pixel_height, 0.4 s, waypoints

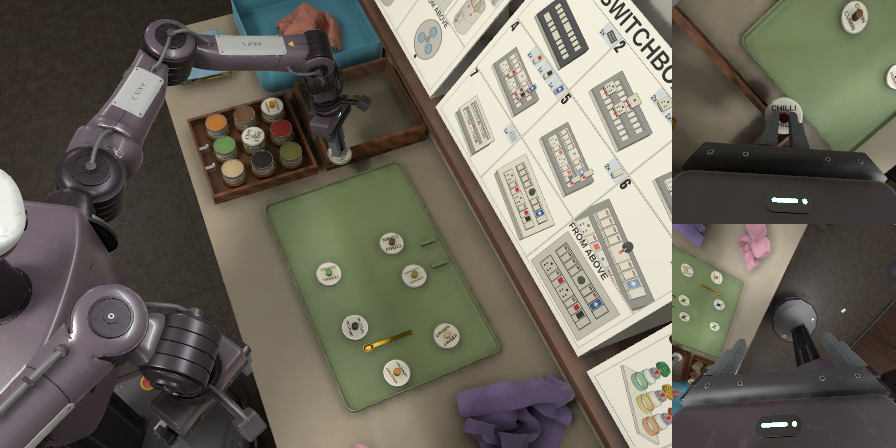R -145 836 202, 0 100 0, -58 0 -81, 110. L 22 1229 884, 20 96 -19, -41 -9 -91, 13. Base. Camera 1327, 1 87 49, 100 -1 0

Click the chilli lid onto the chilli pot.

R212403491 L292119103490500505487 B500500500
